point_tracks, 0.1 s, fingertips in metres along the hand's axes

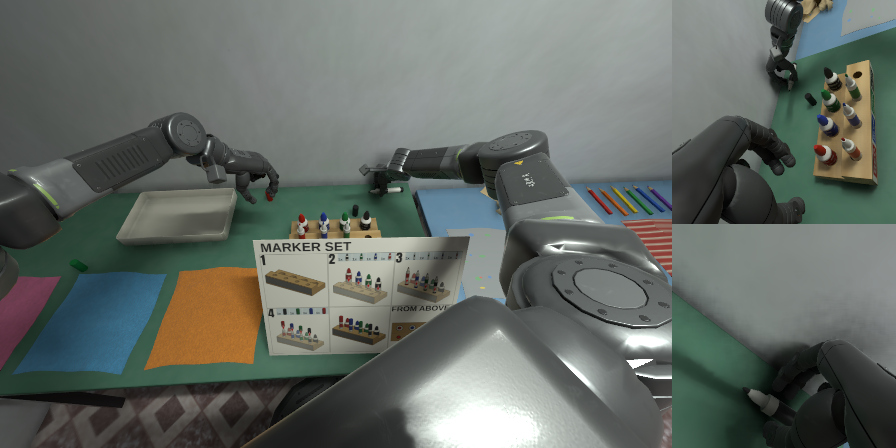R 158 -126 928, 0 60 80, -10 -79 60, 30, tips 15 24 124, 24 69 125, 6 69 125, -10 40 66, -22 40 59. L -181 -71 631, 0 62 79, -79 49 -38, 30, tips 15 -24 124, 24 -70 126, 7 -69 126, -10 -40 66, -21 -39 59. Base. Head -30 52. Camera 678, 0 -61 -79
0: (384.1, 161.1, 0.832)
1: (380.5, 192.8, 0.913)
2: (377.7, 182.8, 0.943)
3 thumb: (0.015, 0.024, 0.124)
4 index: (0.024, 0.069, 0.125)
5 middle: (0.006, 0.069, 0.125)
6 ring: (-0.010, 0.040, 0.066)
7 little: (-0.022, 0.040, 0.059)
10: (247.5, 152.9, 0.537)
11: (251.2, 198.5, 0.621)
12: (269.8, 189.3, 0.641)
13 thumb: (0.015, -0.024, 0.124)
14 index: (0.024, -0.070, 0.126)
15 middle: (0.007, -0.069, 0.126)
16 ring: (-0.010, -0.040, 0.066)
17 little: (-0.021, -0.039, 0.059)
base: (0.000, 0.000, 0.000)
head: (-0.523, 0.907)

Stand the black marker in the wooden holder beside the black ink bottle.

0: (383.7, 162.2, 0.837)
1: (380.1, 193.6, 0.917)
2: (377.3, 183.6, 0.947)
3 thumb: (0.015, 0.024, 0.125)
7 little: (-0.021, 0.040, 0.059)
10: (247.4, 153.0, 0.536)
11: (251.1, 198.7, 0.621)
12: (269.8, 189.4, 0.640)
